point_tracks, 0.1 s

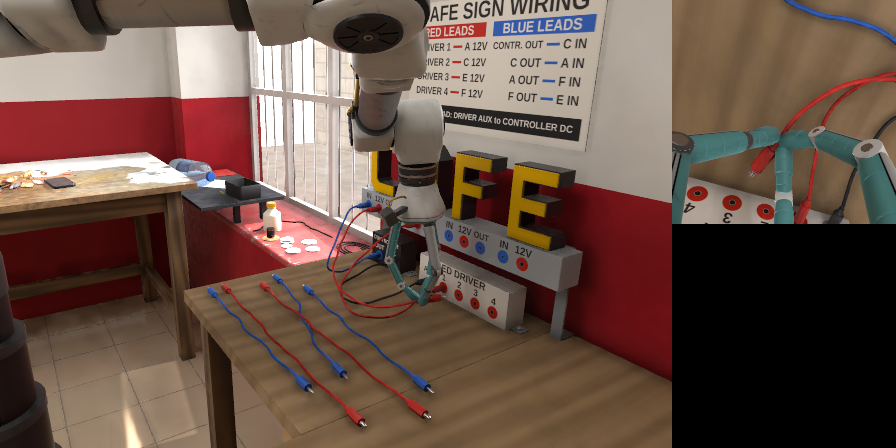R 141 124 879, 7 94 34, -34 -30 89, 0, tips 0 -11 198, 1 1 199, -6 4 198. Base. Camera 433, 0 -95 -30
0: (417.2, 230.0, 0.838)
1: (421.0, 298.6, 0.870)
2: (415.2, 293.4, 0.888)
3: (0.000, -0.011, 0.198)
4: (0.001, 0.001, 0.199)
5: (-0.006, 0.004, 0.198)
base: (0.000, 0.000, 0.000)

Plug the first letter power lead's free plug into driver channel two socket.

0: (422.2, 231.1, 0.860)
1: (429.5, 297.6, 0.892)
2: (418.6, 292.6, 0.911)
3: (0.000, 0.001, 0.194)
4: (-0.015, -0.009, 0.191)
5: (0.008, -0.004, 0.192)
